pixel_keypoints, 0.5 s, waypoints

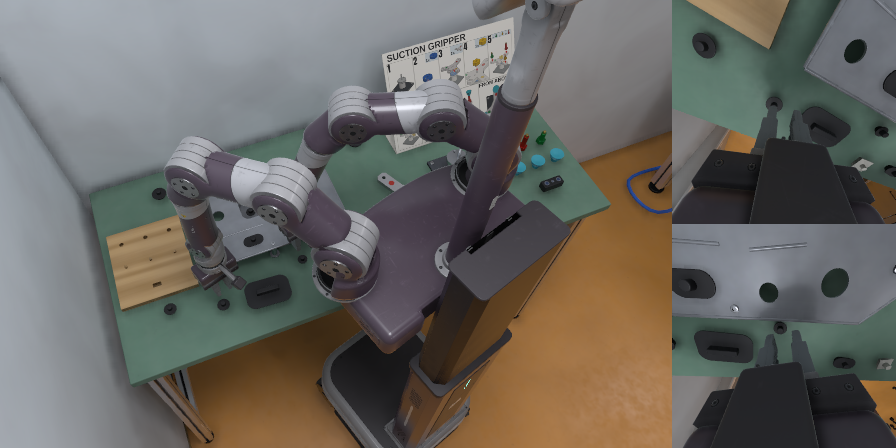R -88 45 1487, 0 53 85, 81 -50 31, 23. L -282 154 1426, 0 53 85, 78 -53 33, 21. Base. Camera 1365, 0 -53 -85

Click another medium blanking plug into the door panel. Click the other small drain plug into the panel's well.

R462499507458543506472529507 L375573500391598500377613500 B500500500
